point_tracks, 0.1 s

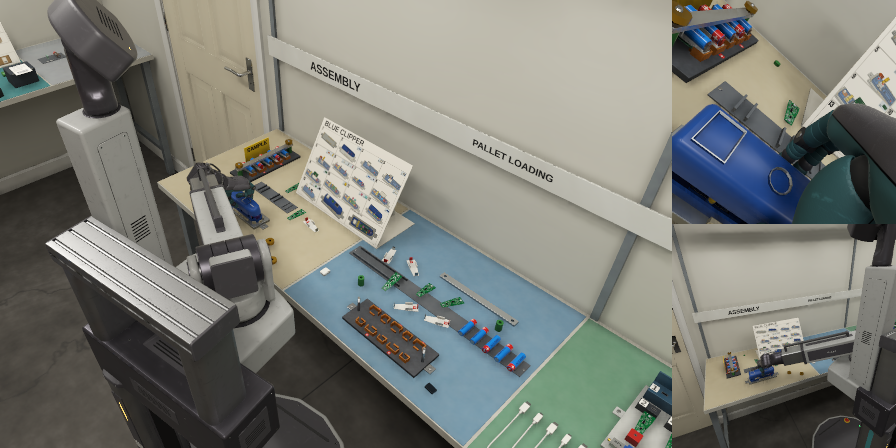R -330 -84 1942, 15 69 71, 72 -57 39, 43, tips 15 18 122, 23 77 123, 6 76 123, -8 28 65, -17 31 57. Base. Camera 2065, -1 -76 -65
0: (231.9, 173.5, 1.856)
1: (234.4, 204.0, 1.929)
2: (248.5, 194.2, 1.954)
3: (0.015, 0.018, 0.122)
4: (0.023, 0.077, 0.123)
5: (0.006, 0.076, 0.123)
6: (-0.008, 0.028, 0.065)
7: (-0.017, 0.031, 0.057)
base: (0.000, 0.000, 0.000)

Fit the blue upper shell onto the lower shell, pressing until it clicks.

0: (232.3, 174.4, 1.860)
1: (236.5, 203.7, 1.935)
2: (247.3, 196.2, 1.954)
3: (0.017, 0.048, 0.112)
4: (0.022, 0.060, 0.120)
5: (0.005, 0.061, 0.119)
6: (-0.008, 0.028, 0.064)
